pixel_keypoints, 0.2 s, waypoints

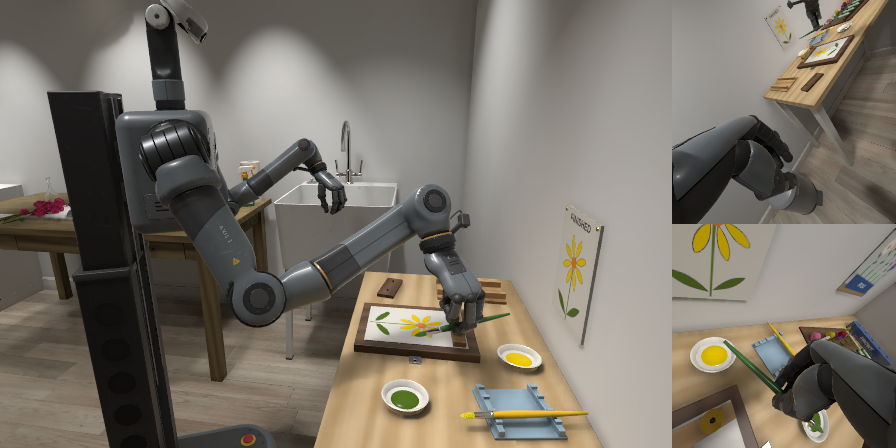R 225 180 741, 1 92 40, 38 36 -85, 6, tips 17 35 124, 25 59 124, 6 57 125, -14 43 57. L -21 -52 1430, 2 96 27, -81 -14 57, 14, tips 16 -31 124, 25 -62 125, 6 -62 125, -14 -62 121. Base. Camera 487, -2 -96 -28

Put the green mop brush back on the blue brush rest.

R638568481628653471634663476t501515495i499491497m500492497r500500500 L492427500488476502498478498t500500500i500500500m500500500r500499500 B500500500
